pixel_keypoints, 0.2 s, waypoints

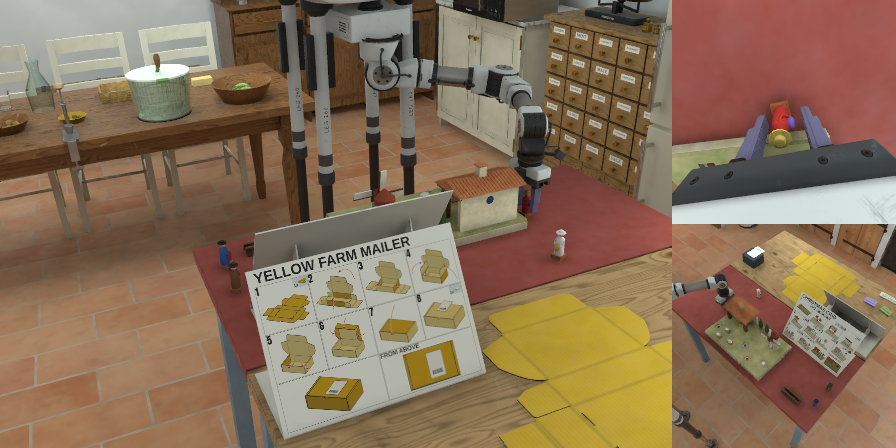R 515 -52 1815, 5 89 45, 46 38 -81, 46. Base. Camera 847, -5 -89 -46

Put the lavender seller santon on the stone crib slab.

R691407500685466491691471509 B500500500
